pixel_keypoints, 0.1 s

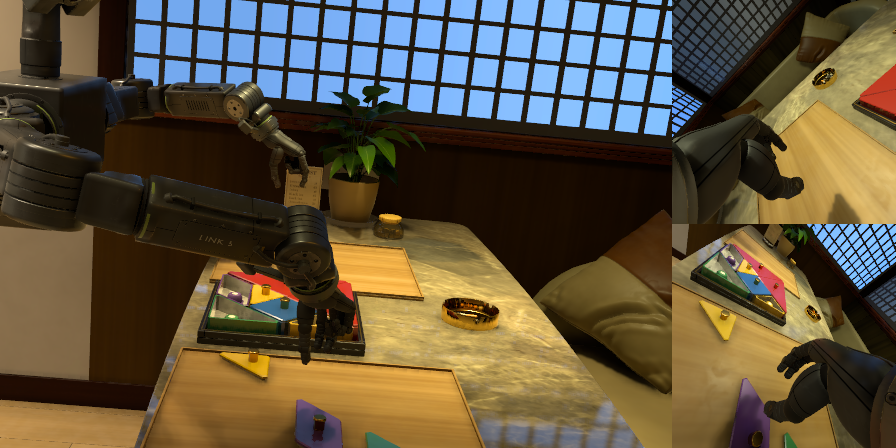R -29 172 1122, -9 97 24, 42 -18 89, 39, tips 13 14 104, 20 65 105, 5 65 105, -8 33 55, -18 33 50. L -100 -90 1787, 0 97 24, -100 1 -2, 25, tips 12 -13 104, 13 -66 105, 5 -37 62, -8 -34 55, -18 -33 50. Base. Camera 539, 10 -97 -23

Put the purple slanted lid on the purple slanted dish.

R492607466472746463495723468t500500500i500500500m500501499r500500500l500500500 L453356500445437500463437500t500500500i500500500m500500500l500500500 B500500500
